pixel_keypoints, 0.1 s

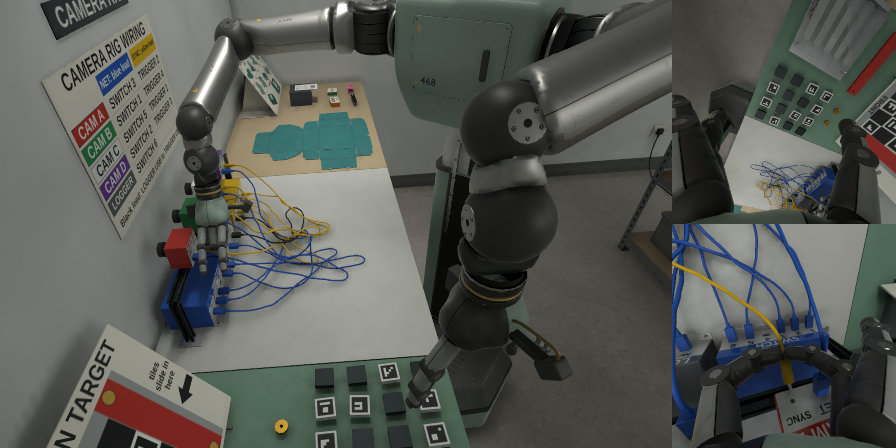R -279 71 981, 9 92 38, 5 37 -93, 0, tips 0 -11 129, 23 88 140, 0 7 131, -23 88 140. L 161 179 493, 5 79 62, -90 30 -32, 126, tips 0 76 145, 23 -101 131, 0 -74 146, -23 -103 129. Base. Camera 791, -5 -78 -62

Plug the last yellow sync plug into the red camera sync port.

R375473500386540496384544503t500503498i500499500m500496498r500499500 L646619500581753502672681499t500500500i500498499m500500500r500500500 B500500500
